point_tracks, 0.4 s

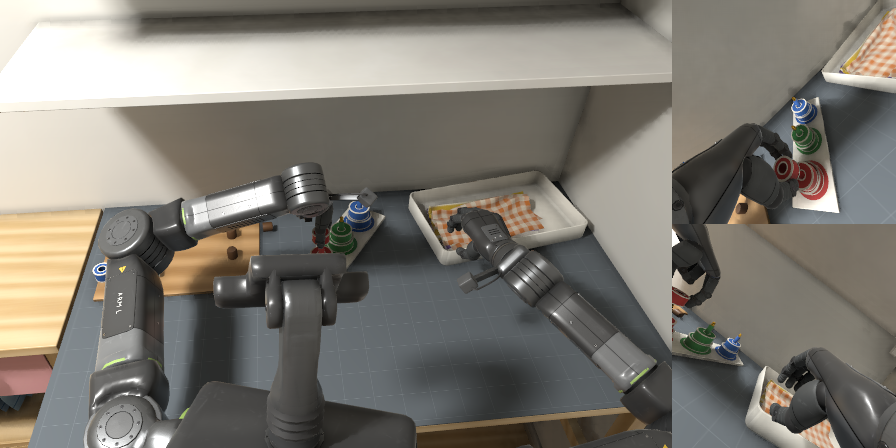R 241 30 1090, -20 20 96, -24 -96 15, 30, tips 15 24 124, 21 69 125, 4 69 125, -13 70 122, -28 72 109. L -28 20 1096, -1 75 67, -7 66 -74, 28, tips 16 -24 124, 24 -66 126, 7 -68 125, -10 -43 56, -22 -42 51. Base. Camera 855, 1 -74 -67
0: (484.7, 226.6, 0.975)
1: (460.4, 250.6, 1.086)
2: (453.5, 226.0, 1.094)
3: (0.015, 0.024, 0.124)
4: (0.021, 0.069, 0.125)
5: (0.004, 0.069, 0.125)
6: (-0.013, 0.070, 0.122)
7: (-0.028, 0.072, 0.109)
10: (320.1, 185.5, 1.016)
11: (319.5, 241.6, 1.078)
12: (321.8, 225.2, 1.114)
13: (0.016, -0.024, 0.124)
14: (0.024, -0.066, 0.126)
15: (0.007, -0.068, 0.125)
16: (-0.010, -0.043, 0.056)
17: (-0.022, -0.042, 0.051)
base: (0.000, 0.000, 0.000)

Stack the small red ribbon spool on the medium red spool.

0: (484.6, 226.5, 0.975)
1: (460.4, 250.5, 1.086)
2: (453.5, 226.0, 1.094)
4: (0.021, 0.070, 0.125)
5: (0.004, 0.070, 0.125)
10: (320.2, 190.1, 1.024)
11: (320.1, 243.0, 1.092)
12: (321.6, 231.5, 1.117)
13: (0.018, -0.042, 0.119)
14: (0.022, -0.057, 0.123)
15: (0.006, -0.061, 0.123)
16: (-0.010, -0.043, 0.055)
17: (-0.021, -0.041, 0.052)
